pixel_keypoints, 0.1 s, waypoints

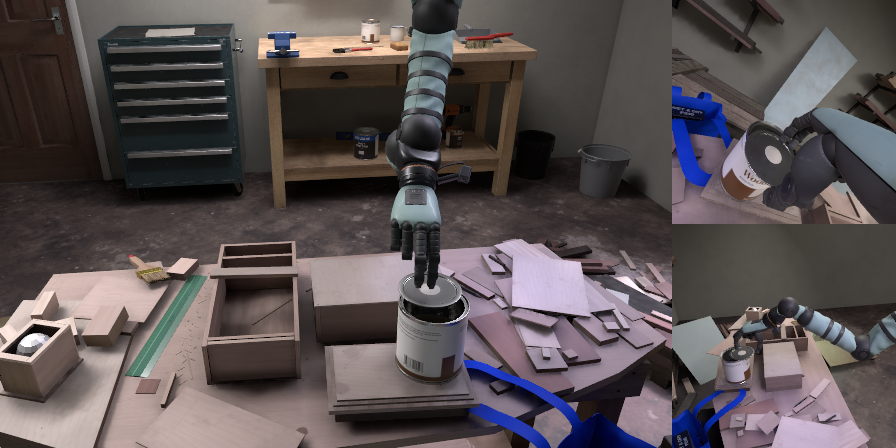R 141 76 887, -2 98 21, -11 20 -97, 65, tips 14 7 125, 24 87 126, 5 87 125, -11 40 66, -27 37 59. Base. Camera 662, -1 -88 -47

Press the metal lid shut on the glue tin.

R591461494585562492588583496t500500500i500500500r500500500l500500500 B500500500
